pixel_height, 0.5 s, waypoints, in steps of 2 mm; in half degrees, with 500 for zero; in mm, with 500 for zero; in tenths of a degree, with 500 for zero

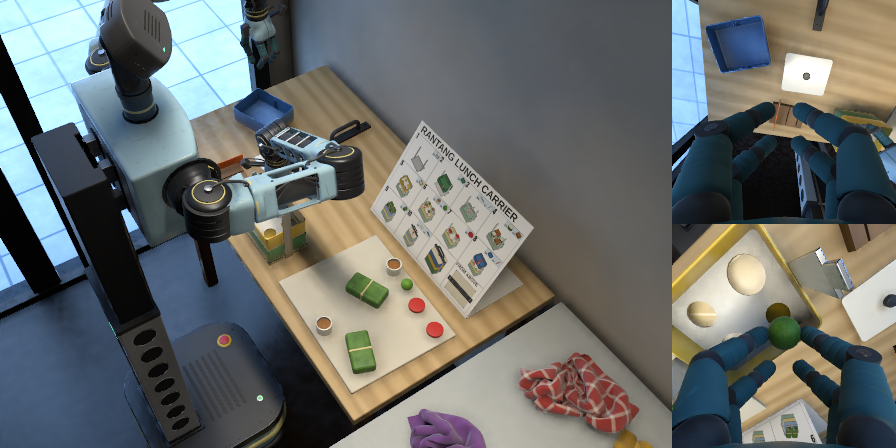R -143 1373 1215, 0 99 12, 4 -12 99, 26, tips 19 -21 131, 19 21 131, -19 16 130, -19 -16 130. L -195 1167 1493, 0 100 0, 68 0 -74, 15, tips 19 15 131, 19 -15 131, -19 -15 131, -19 15 131. Base. Camera 2312, 0 78 63, 100 0 0

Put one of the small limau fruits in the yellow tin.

R281199451500501500484t500508497i500487495m500492497r500508497 L260058573500500500501t500501500i500500500m500500500r500500500 B500500500
